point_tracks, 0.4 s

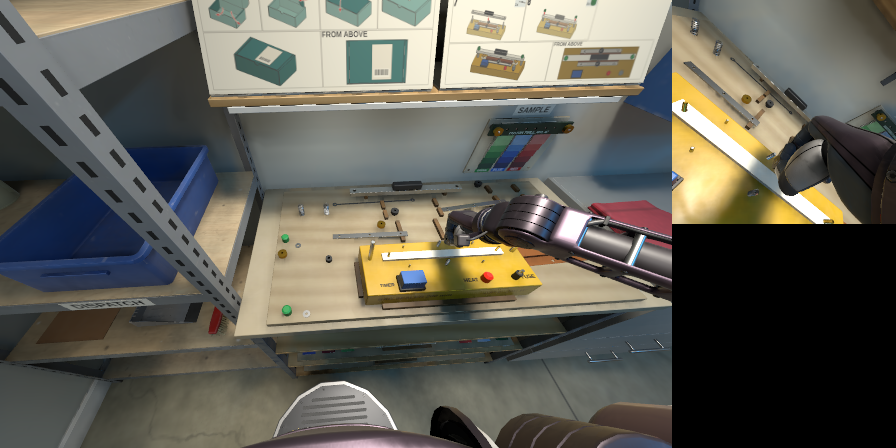R 262 41 520, 1 66 75, -5 -75 66, 0, tips 23 41 71, 14 44 106, 5 37 64, -8 34 61, -20 33 56. Base. Camera 548, 0 -66 -75
0: (471.3, 203.3, 0.430)
1: (449.8, 244.4, 0.513)
2: (446.4, 237.4, 0.526)
3: (0.023, 0.041, 0.071)
4: (0.014, 0.044, 0.106)
5: (0.005, 0.037, 0.064)
6: (-0.008, 0.034, 0.061)
7: (-0.020, 0.033, 0.056)
base: (0.000, 0.000, 0.000)

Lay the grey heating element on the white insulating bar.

0: (471.7, 203.4, 0.429)
1: (450.1, 244.5, 0.513)
2: (446.8, 237.5, 0.526)
3: (0.018, 0.037, 0.067)
4: (0.015, 0.040, 0.105)
5: (0.005, 0.036, 0.062)
6: (-0.008, 0.034, 0.056)
7: (-0.019, 0.032, 0.051)
base: (0.000, 0.003, 0.019)
